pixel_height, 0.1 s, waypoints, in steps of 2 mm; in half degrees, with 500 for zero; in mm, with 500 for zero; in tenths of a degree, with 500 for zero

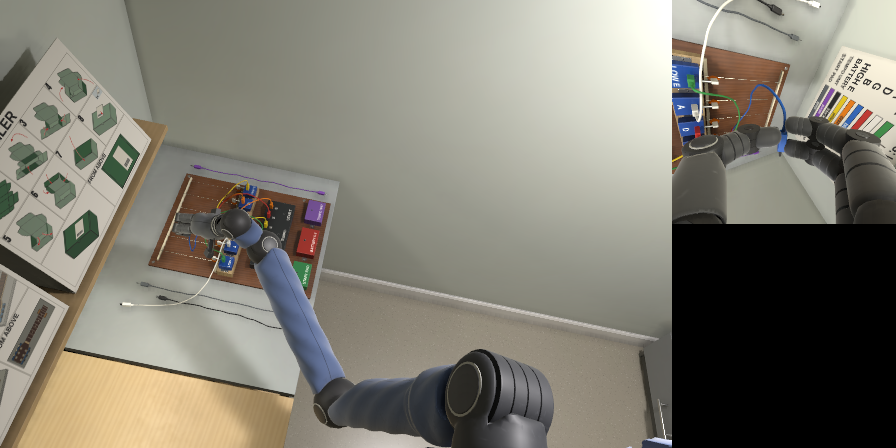R -260 1343 830, -55 75 37, -83 -55 -11, 3, tips 0 -15 158, 15 11 160, -15 11 160. Base. Camera 1557, 10 83 55, 99 -12 0

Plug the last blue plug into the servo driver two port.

R197226110493526510498t500505497i500497498m500495498 B500501500
